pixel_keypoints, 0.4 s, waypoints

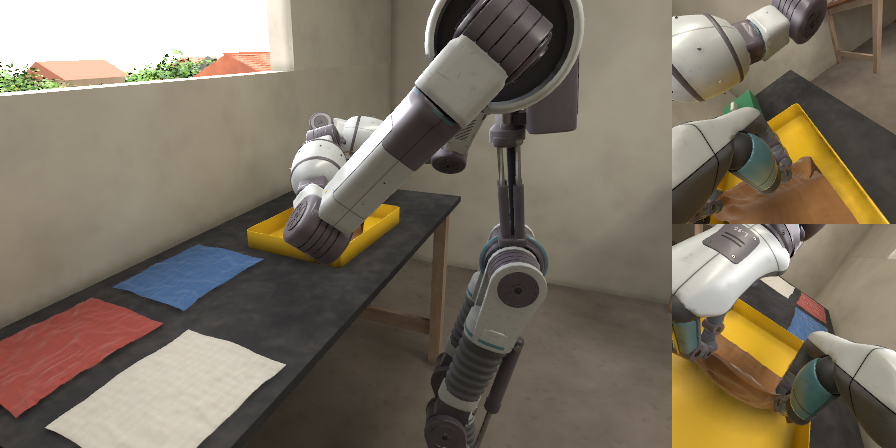R -87 -84 1558, 3 94 34, -52 31 -80, 0, tips 21 37 153, 26 57 153, 6 55 152. L 49 -59 1481, 2 94 34, -52 30 -80, 0, tips 20 -48 152, 28 -64 155, 6 -56 152. Base. Camera 565, -3 -94 -35

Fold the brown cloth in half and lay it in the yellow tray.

R477416520480465520477468520t503522493i502488495m500497498 L519423521517478518521475523t504480492i501516493m500503499 B500500500
